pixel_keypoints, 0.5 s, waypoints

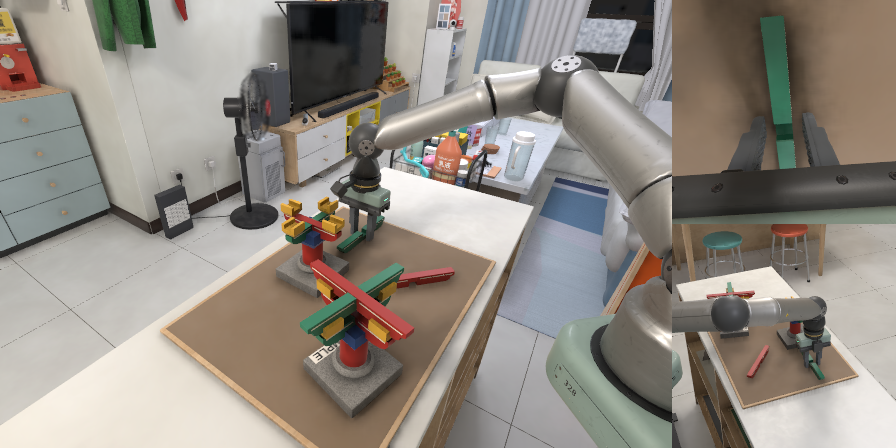R 62 19 895, -1 85 52, -79 -33 52, 34. Camera 1283, 1 -85 -53

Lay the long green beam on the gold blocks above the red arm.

R528444501528513511522510491
